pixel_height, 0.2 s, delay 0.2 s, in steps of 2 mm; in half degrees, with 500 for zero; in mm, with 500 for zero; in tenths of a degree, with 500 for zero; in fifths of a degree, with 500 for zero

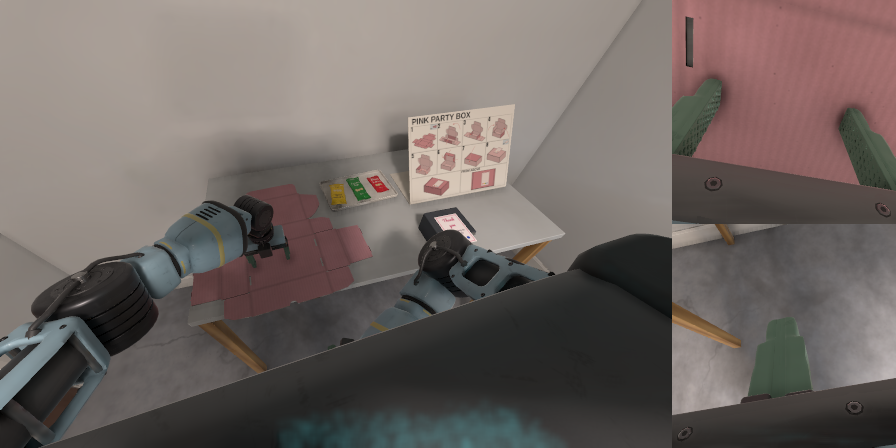R -8 639 152, -21 72 66, 95 0 30, 0. L -197 620 402, -1 100 3, 96 0 29, 90. Base. Head -17 49. Camera 1415, 0 75 66, 100 0 0

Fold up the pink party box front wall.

R332350389500500500501 L274279390498503499501 E501500
